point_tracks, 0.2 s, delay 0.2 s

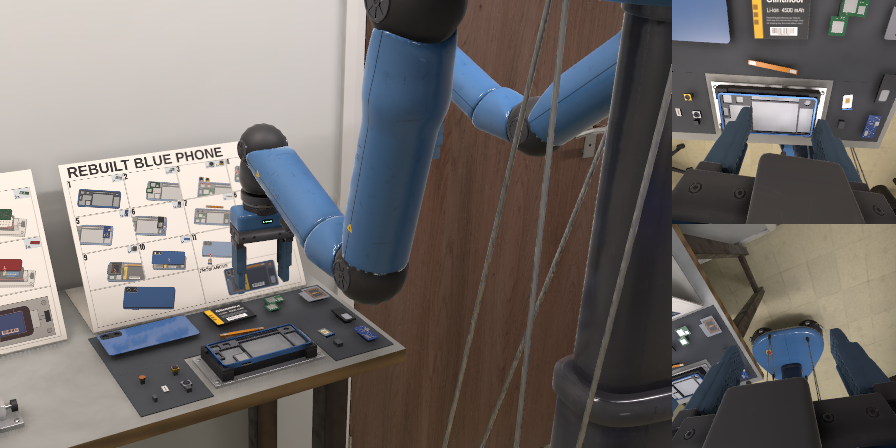R 142 -135 1703, -3 93 37, 93 -11 35, 94. L -123 85 1470, -4 92 39, 91 -12 38, 65. Base. Camera 764, 3 -93 -37
0: (412.7, 91.7, 1.658)
1: (381.8, 155.4, 1.683)
2: (435.3, 150.5, 1.722)
10: (261.3, 207.6, 1.423)
11: (284.9, 270.7, 1.486)
12: (236.2, 278.2, 1.453)
base: (0.000, 0.000, 0.000)

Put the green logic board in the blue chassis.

0: (412.5, 91.8, 1.658)
1: (381.6, 155.5, 1.684)
2: (435.1, 150.6, 1.723)
10: (270.2, 206.1, 1.515)
11: (289.4, 265.3, 1.579)
12: (249.7, 273.3, 1.544)
